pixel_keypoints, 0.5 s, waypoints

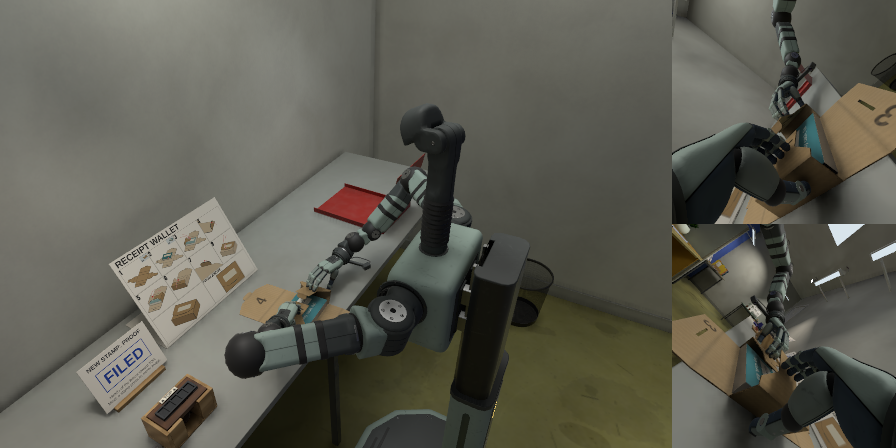R -49 211 1507, -40 92 6, -53 -17 -83, 71, tips 13 -2 104, 18 81 105, 3 81 105, -11 81 102. L -123 293 1397, 12 48 87, -16 87 -46, 44, tips 13 -11 104, 18 -67 105, 3 -68 106, -10 -68 102. Base. Camera 1061, -3 -83 -56

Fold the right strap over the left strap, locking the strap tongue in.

R493549477490599488470602483i500500500m500500500r500500500 L450624500456656501460630498t500501500i500500500m500500499r500500500 B500500500
